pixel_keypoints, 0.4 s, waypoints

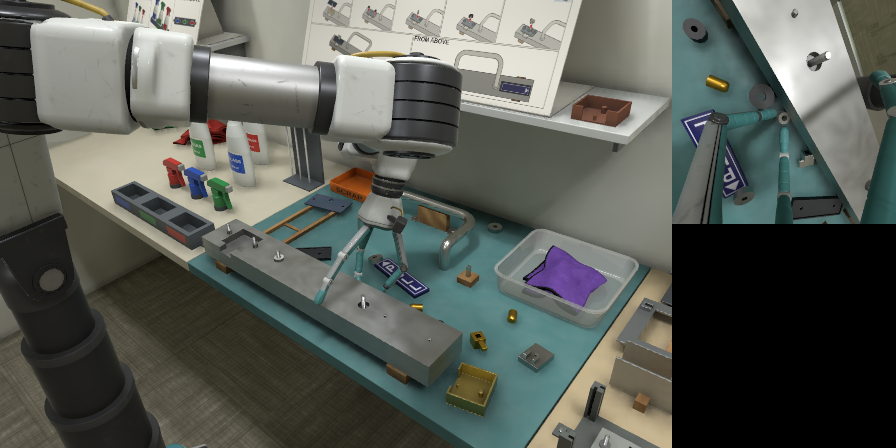R 53 137 1017, -19 95 26, -96 -23 16, 100, tips 0 -20 199, 112 65 182, -17 10 199. Base. Camera 672, -8 -85 -52

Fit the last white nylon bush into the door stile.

R536521495556622495493596496t500500500i504502497m500499500 B500500500
